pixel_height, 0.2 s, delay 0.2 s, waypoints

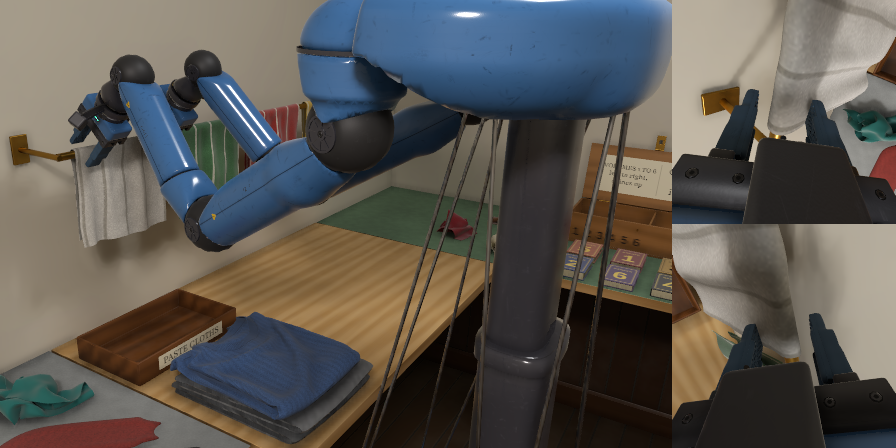R -403 292 1407, -60 70 38, -59 -71 38, 48. L -498 292 1256, -60 71 38, 60 71 -38, 48. Base. Camera 769, 1 33 94, 100 -2 0

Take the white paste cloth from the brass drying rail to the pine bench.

R152135476500500500497 L084150475500500500497 B500500500
